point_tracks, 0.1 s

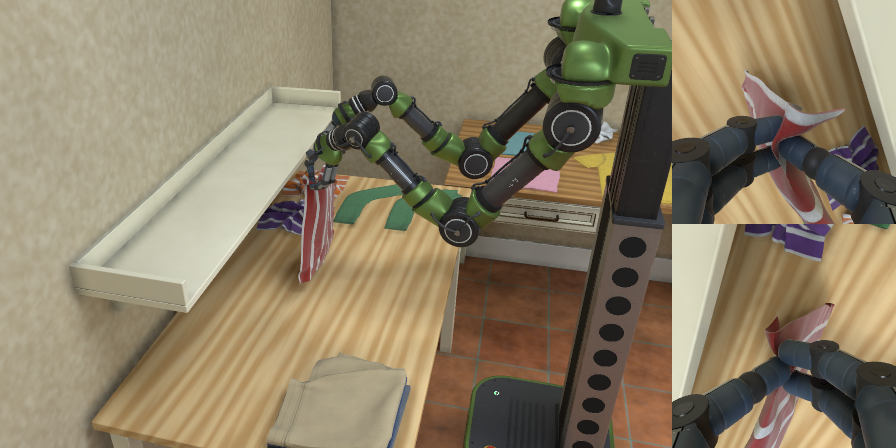R -6 -227 1945, -35 75 56, 92 17 35, 0, tips 0 -4 141, 12 5 143, -12 5 144. L -60 -112 1771, -35 75 57, -64 -63 44, 0, tips 0 5 142, 12 -6 144, -12 -7 144. Base. Camera 1182, -2 -86 -51
0: (347.3, 114.5, 1.877)
1: (329.9, 147.3, 1.942)
2: (336.1, 148.7, 1.949)
3: (0.000, -0.004, 0.141)
4: (0.012, 0.005, 0.143)
5: (-0.012, 0.005, 0.144)
10: (328.2, 146.8, 1.703)
11: (310.9, 180.1, 1.776)
12: (315.5, 184.5, 1.767)
13: (0.000, 0.005, 0.142)
14: (0.012, -0.006, 0.144)
15: (-0.012, -0.007, 0.144)
base: (0.000, 0.000, 0.000)

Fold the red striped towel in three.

0: (350.9, 119.6, 1.883)
1: (334.2, 152.5, 1.947)
2: (340.3, 153.8, 1.954)
3: (0.000, 0.010, 0.133)
4: (0.012, -0.006, 0.138)
5: (-0.012, -0.007, 0.138)
10: (331.8, 151.6, 1.708)
11: (315.2, 185.0, 1.780)
12: (319.8, 189.4, 1.771)
13: (0.000, -0.010, 0.133)
14: (0.012, 0.006, 0.138)
15: (-0.012, 0.007, 0.138)
